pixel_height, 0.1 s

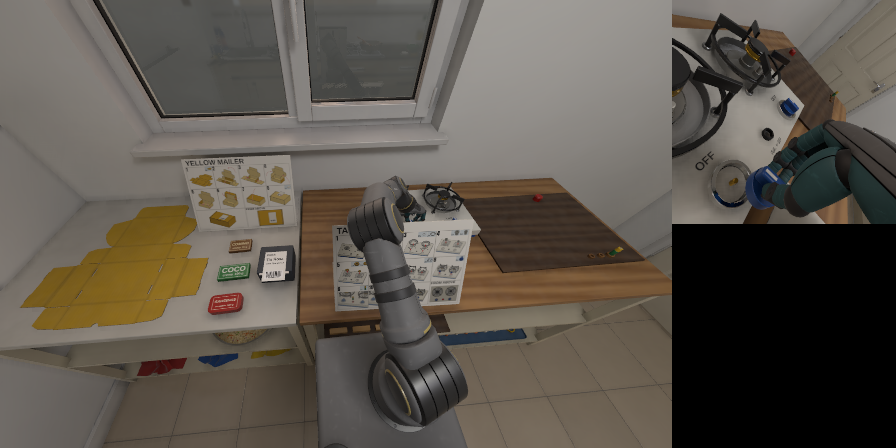R 286 630 559, 3 100 0, 99 -3 11, 7, tips 13 28 104, 20 47 105, 5 48 105. Base. Head -6 49. Camera 754, 0 75 66, 100 0 0

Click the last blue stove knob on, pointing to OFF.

R409220112500501500493t502515495i498492497m500493497 B500500500
